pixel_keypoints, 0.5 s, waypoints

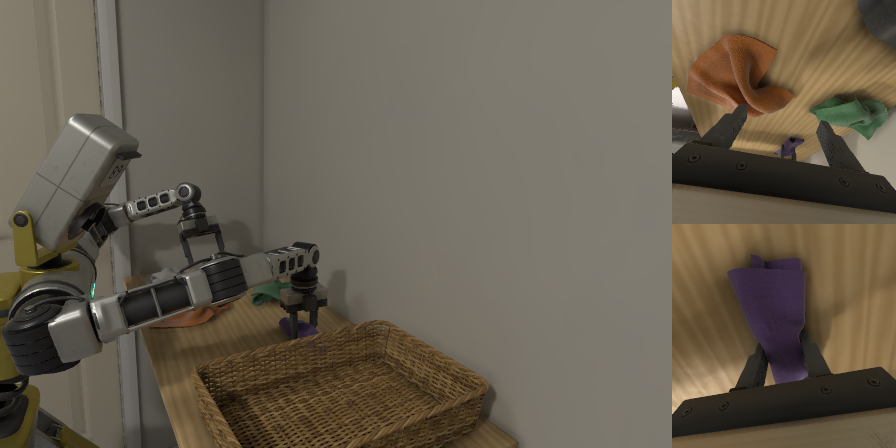R -83 280 1149, -3 98 22, 88 -8 47, 40. L -391 102 1360, 31 95 -11, 79 -19 59, 90. Base. Camera 532, 4 -98 -21

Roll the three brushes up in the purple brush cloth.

R466585496457654497475648494 B500500500
